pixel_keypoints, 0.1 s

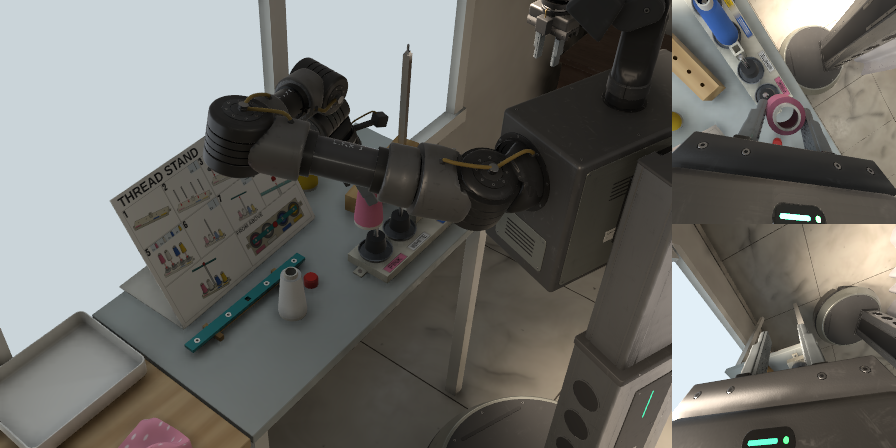R 491 -391 1981, 0 73 68, 65 51 -56, 38. L 65 -67 1667, 42 64 64, 9 67 -73, 46. Camera 1309, 0 -74 -68

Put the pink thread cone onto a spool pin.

R717180500698242500718257500 L515363507542441508538413505
